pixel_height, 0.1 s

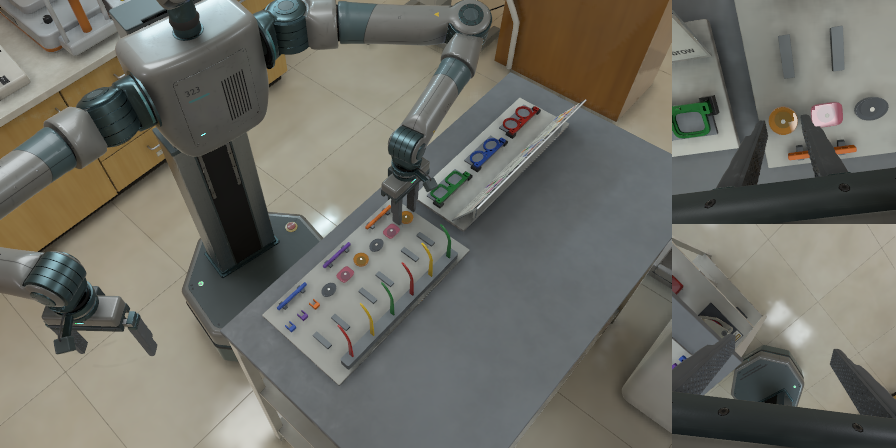R -490 1050 479, 0 100 0, -100 0 6, 128. L 93 1283 940, 0 100 0, -69 0 -72, 46. Base. Camera 1316, -5 81 58, 100 7 0

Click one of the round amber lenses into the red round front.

R115346266 L403213028500500500500 B500500500
